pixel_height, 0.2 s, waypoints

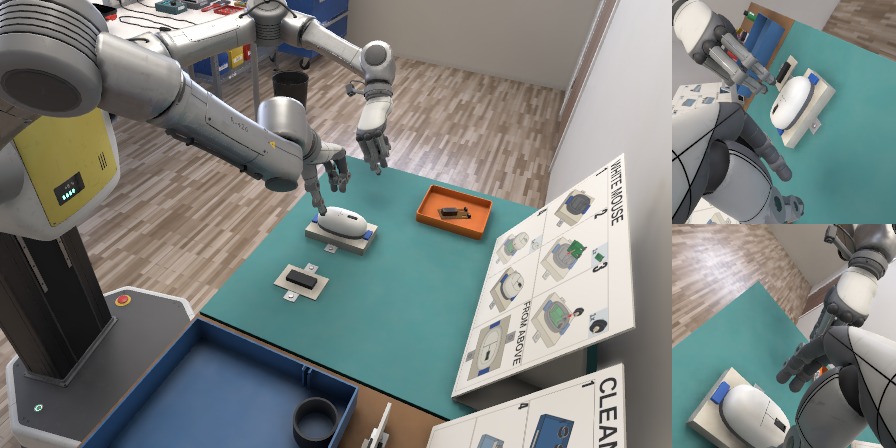R 13 554 759, 25 96 -9, 42 -3 91, 66, tips 12 10 134, 26 92 136, 7 92 136, -11 44 71. L 129 573 914, 36 91 -21, 42 4 91, 8, tips 16 -33 135, 17 -68 136, 7 -47 80, -11 -43 71. Base. Camera 661, 3 64 77, 100 -5 0

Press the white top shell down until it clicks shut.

R319189128500500501499t500500500i500501500m500500500r500500500 L379165088500500500501t500501500i499500500m500500500r500499499 B500501500
